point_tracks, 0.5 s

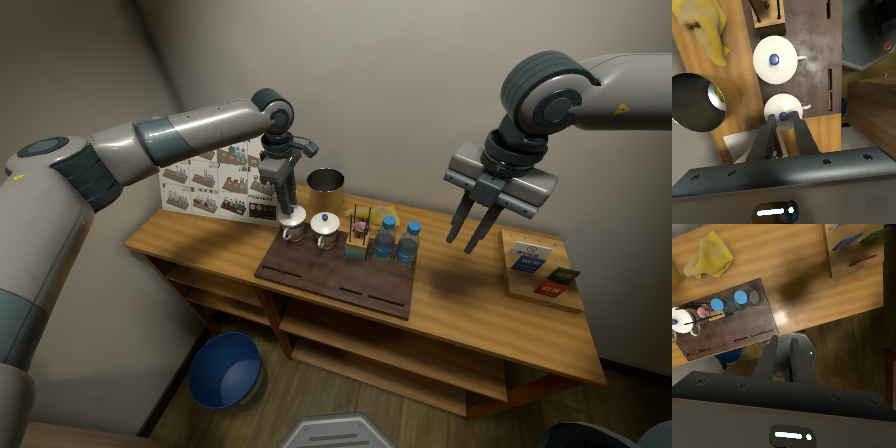R 230 30 488, 0 67 74, 74 50 -45, 24. L -127 -51 725, 0 67 74, -29 71 -64, 30. Base. Camera 654, 0 -67 -74
0: (489.0, 188.8, 0.399)
1: (449.7, 233.0, 0.498)
2: (472.4, 245.7, 0.478)
10: (281.7, 167.7, 0.636)
11: (284.6, 210.3, 0.709)
12: (292.0, 198.2, 0.741)
base: (0.000, 0.000, 0.000)

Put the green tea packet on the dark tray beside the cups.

0: (545.3, 199.8, 0.439)
1: (498.2, 243.2, 0.530)
2: (521.5, 245.8, 0.525)
10: (232.9, 150.1, 0.581)
11: (241.4, 198.4, 0.654)
12: (251.5, 185.8, 0.685)
